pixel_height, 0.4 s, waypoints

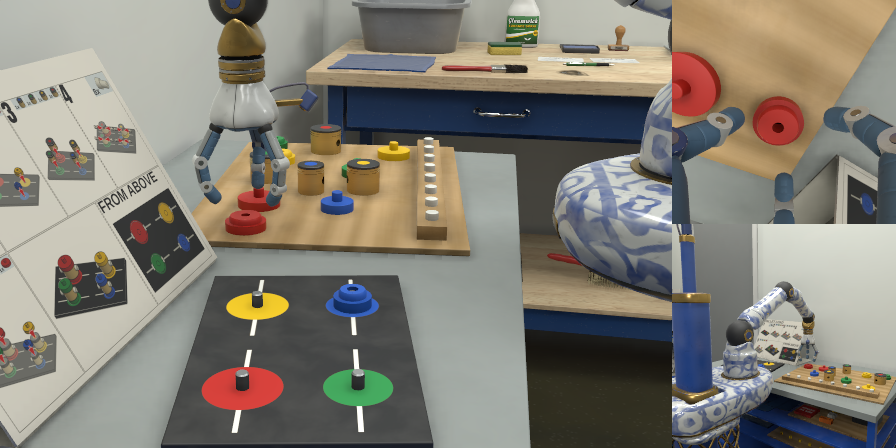R -119 330 1056, 2 100 0, -19 0 -98, 74, tips 0 -45 147, 39 23 146, -39 23 147. Base. Camera 399, 0 34 94, 100 0 0

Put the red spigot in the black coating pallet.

R245202046501500501501t500500500i501501500m500500500 B500500500
